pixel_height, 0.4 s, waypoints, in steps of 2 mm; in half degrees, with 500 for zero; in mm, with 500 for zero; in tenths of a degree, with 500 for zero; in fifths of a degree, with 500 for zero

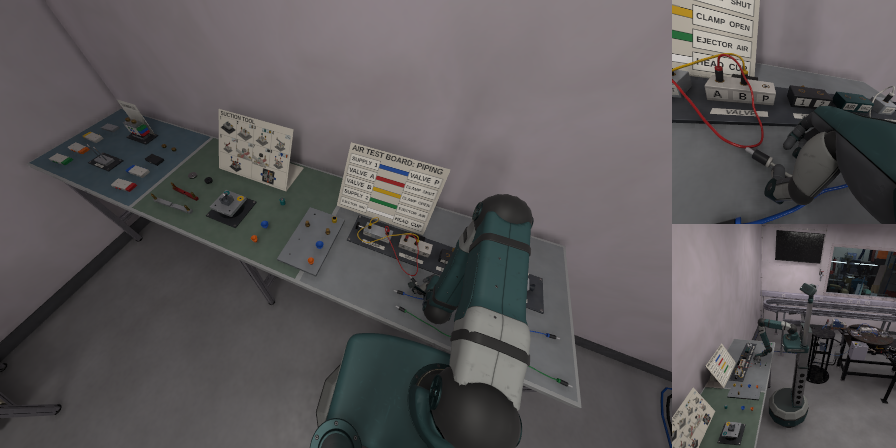R 327 927 367, -26 89 36, 81 0 59, 15, tips 16 25 108, 17 66 108, 6 43 74. Base. Head 18 55. Camera 1799, 0 82 58, 100 0 0

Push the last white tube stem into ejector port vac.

R414282429504502505497t501503499i500500500m499501499 B500500500
